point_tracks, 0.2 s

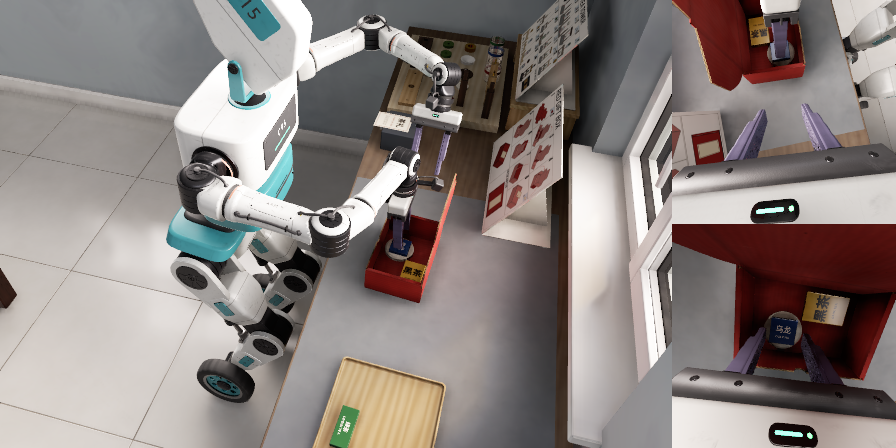R 177 29 1641, 5 69 72, -34 69 -64, 61. L 249 -159 1699, -16 90 40, -94 -26 21, 60. Base. Camera 1298, 2 -68 -74
0: (401.8, 201.8, 1.555)
1: (404.6, 223.4, 1.667)
2: (396.6, 244.4, 1.615)
10: (433.6, 124.4, 1.651)
11: (410.2, 162.6, 1.707)
12: (438.0, 169.4, 1.690)
base: (0.000, 0.000, 0.000)

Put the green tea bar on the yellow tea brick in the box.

0: (401.8, 195.3, 1.508)
1: (405.1, 218.2, 1.620)
2: (395.8, 239.3, 1.569)
10: (433.5, 124.4, 1.651)
11: (410.1, 162.6, 1.707)
12: (438.0, 169.4, 1.690)
